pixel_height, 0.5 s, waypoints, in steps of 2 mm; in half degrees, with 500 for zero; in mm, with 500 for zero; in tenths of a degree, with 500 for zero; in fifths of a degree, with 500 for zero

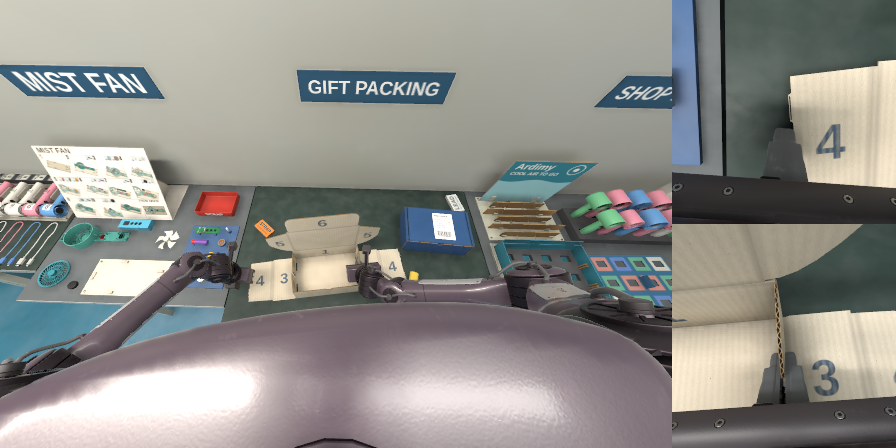R 86 808 285, -6 82 56, 99 0 11, 2. L -331 824 232, 2 99 13, 100 -2 -5, 0. Base. Head -6 60. Camera 1638, 0 87 49, 100 0 0

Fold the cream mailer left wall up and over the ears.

R358264414500500499498 L245279415519474489500 B500500500 E500500
